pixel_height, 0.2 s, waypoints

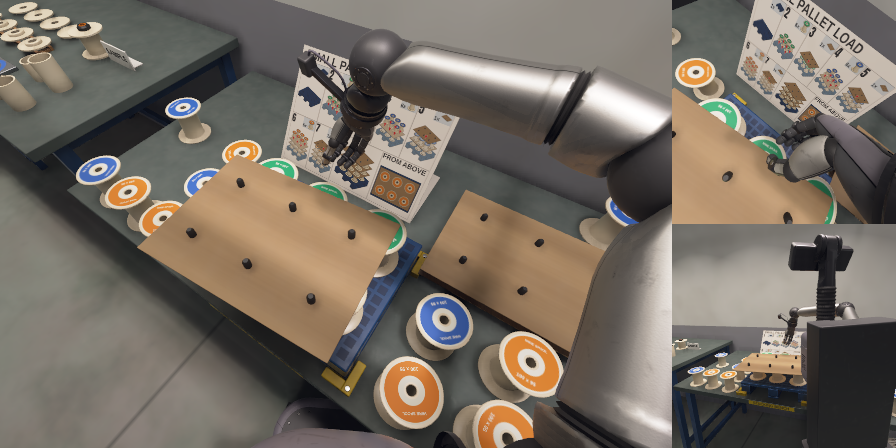R -10 377 398, -53 82 -24, 43 50 75, 23, tips 15 29 102, 17 61 106, 3 70 105, -10 72 102. Base. Camera 635, 0 82 57, 100 0 0

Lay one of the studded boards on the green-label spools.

R329156266496501503524t498480503i501509500m500500500r500499500 B500500500
